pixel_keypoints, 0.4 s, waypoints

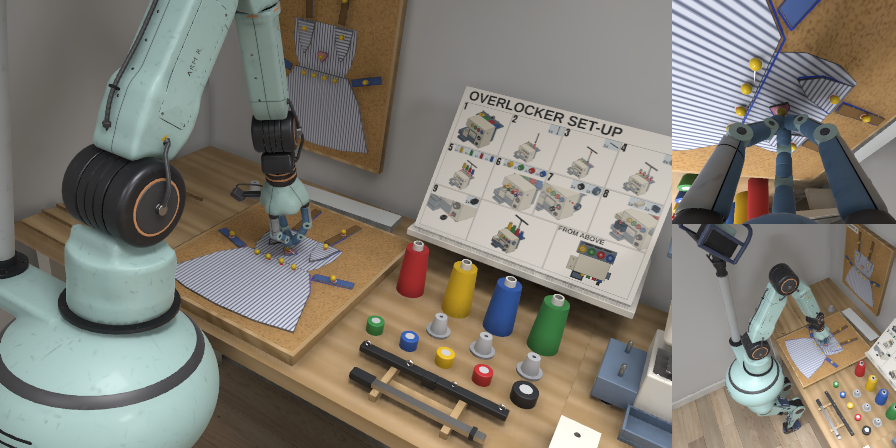R -94 29 1220, 6 77 64, 53 -56 63, 0, tips 0 -7 147, 6 4 147, -7 4 147. Base. Camera 668, 9 -87 -49

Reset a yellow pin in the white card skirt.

R457415500449501482456493488t500504497i495497497m505497497 B500500500
